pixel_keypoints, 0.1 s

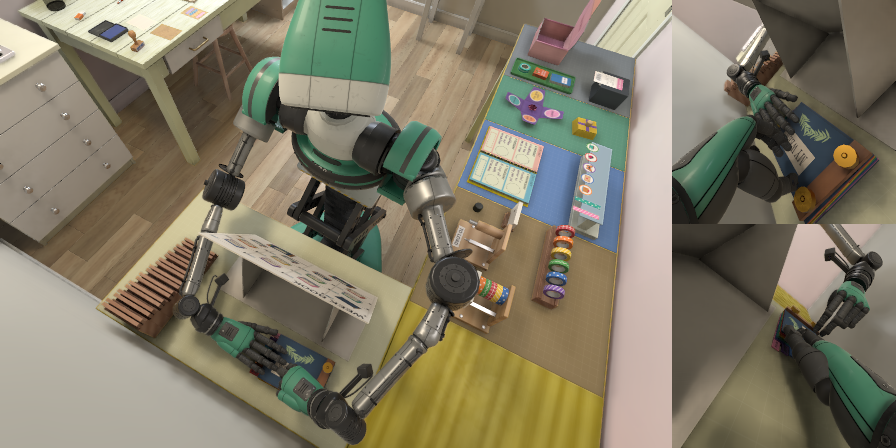R -211 328 912, 30 60 74, 84 20 -50, 30, tips 55 104 75, 27 144 97, 4 154 102, -18 145 97, -40 123 85. L -91 381 799, -20 49 85, 77 62 -18, 31, tips 14 -25 124, 23 -71 126, 6 -70 125, -10 -40 66, -22 -39 59. Base. Camera 1739, 5 -49 -87

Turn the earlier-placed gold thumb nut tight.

R401659513418674513427682524t500500500i500498503m498476520r501489511l500500500 L476717514476736513462716511t501501500m500499500r500500500l500500500 B500500500
